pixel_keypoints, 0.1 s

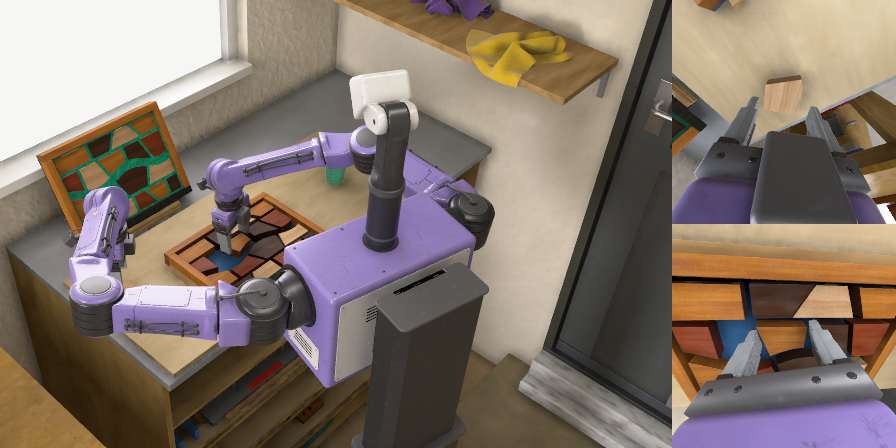R -248 34 2086, 1 68 73, 48 -64 60, 68. L -494 119 1928, -5 75 66, 11 66 -74, 69. Base. Camera 1457, 5 -75 -65

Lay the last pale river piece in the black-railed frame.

R394467501390537500405500502 L278520503283598503286557503 B500500500
